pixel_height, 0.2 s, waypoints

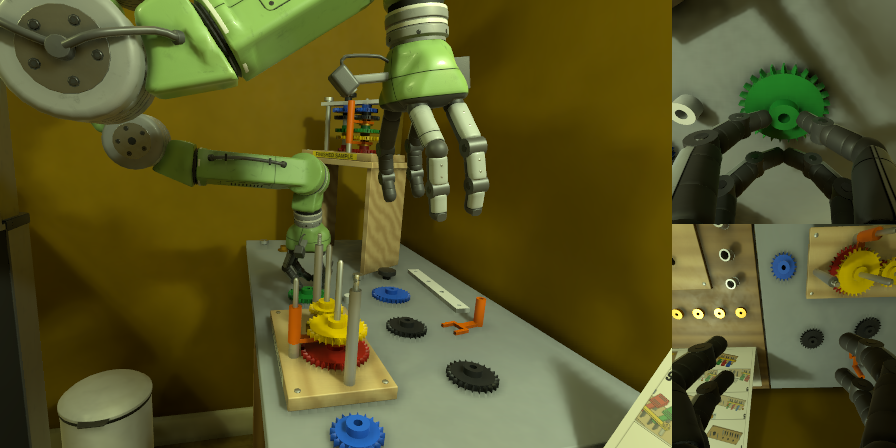R 99 46 413, 17 99 4, -25 0 97, 100, tips 18 -58 146, 18 58 146, -18 58 146, -18 -58 146. L -43 303 839, 4 97 25, -99 0 17, 21, tips 18 18 146, 18 -19 146, -18 -6 142, -18 6 142. Base. Camera 335, 1 20 98, 100 -5 0

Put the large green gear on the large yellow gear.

R425194289500500500501t500500500i500500501m500500501r500500501 L309270057500500500486t500492498i500511497m500498501r500502501 B500500500
